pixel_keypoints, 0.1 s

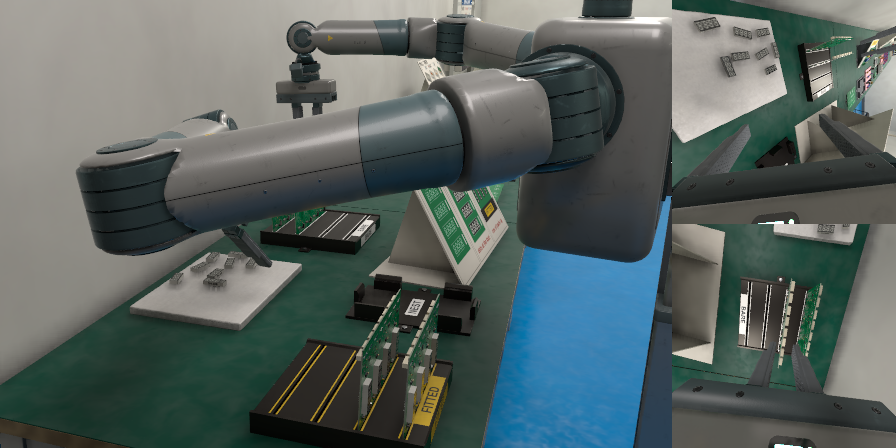R -60 -162 1603, 5 96 29, -95 -5 31, 30. L -102 3 1211, 31 48 82, 31 -86 39, 128. Base. Camera 516, 1 -95 -30

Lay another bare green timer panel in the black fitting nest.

R471327504484406504464404504 L413447500
